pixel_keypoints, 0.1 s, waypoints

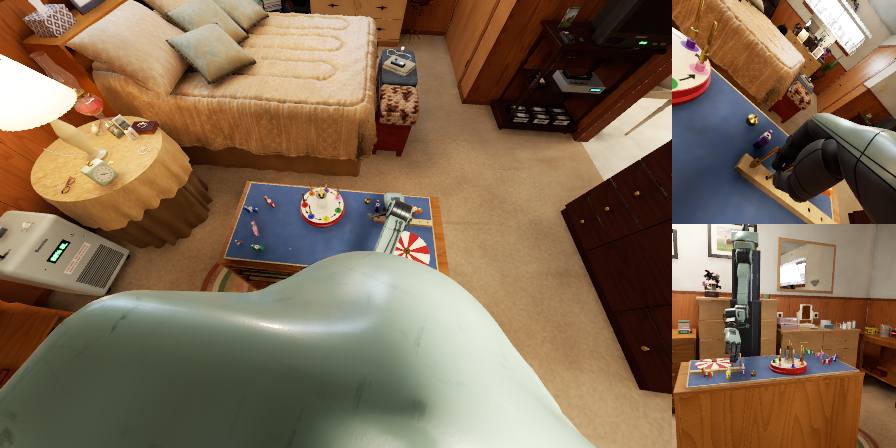R 233 -46 1004, 12 45 88, 12 -89 44, 1, tips 20 45 148, 31 64 150, 8 67 149, -13 50 69. Base. Head 21 62. Camera 1696, 0 -48 -88

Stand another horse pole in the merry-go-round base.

R555452460553477467553474462t501507498i499496498m499495498r500502499 B501500500 E495500
